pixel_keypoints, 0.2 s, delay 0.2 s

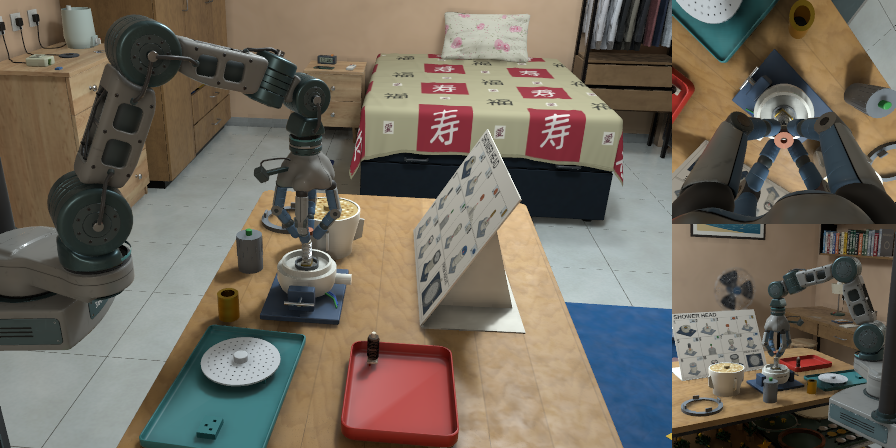R -56 12 1251, -1 91 41, 12 -41 90, 21, tips 0 -20 156, 19 0 157, 0 20 157, -20 0 157. Base. Camera 675, 1 -91 -41

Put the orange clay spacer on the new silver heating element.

R469427503468519508471510497t500504499i494500497m500493497r507500497
